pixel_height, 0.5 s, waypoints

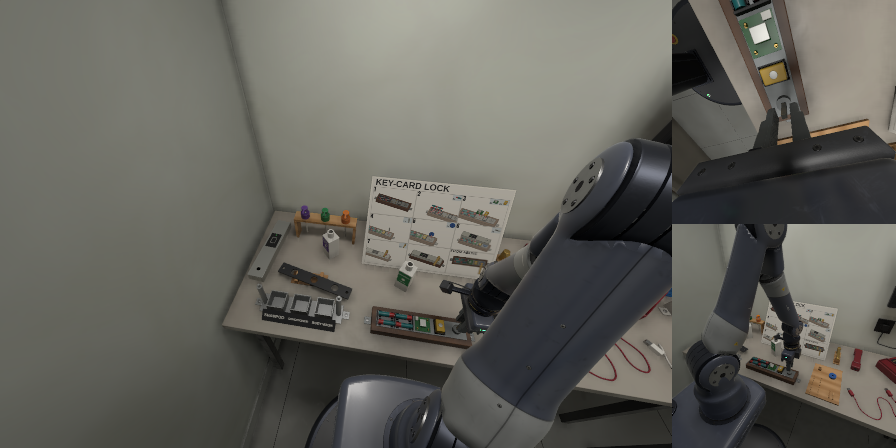R 341 690 270, 0 100 0, 16 0 99, 19. Base. Camera 768, 0 73 68, 100 0 0

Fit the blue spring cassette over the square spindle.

R484312115500494500530 B500500500
